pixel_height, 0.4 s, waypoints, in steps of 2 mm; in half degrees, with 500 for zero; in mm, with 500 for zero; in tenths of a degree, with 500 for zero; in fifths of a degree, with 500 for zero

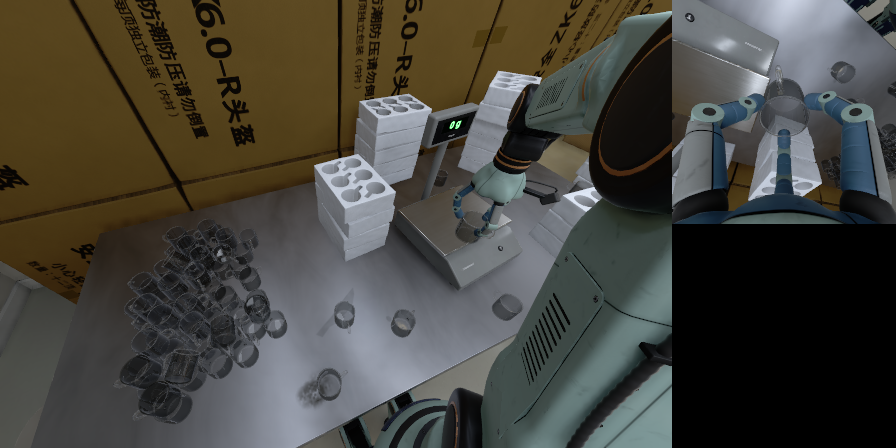R 328 421 406, -1 100 0, -93 -1 -36, 52, tips 0 -33 146, 29 17 146, -30 18 146. Base. Head -22 47. Camera 1505, 0 73 68, 100 0 0

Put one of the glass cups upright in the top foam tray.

R510203548500524498485t500515495i481489492m520489492 B500499500
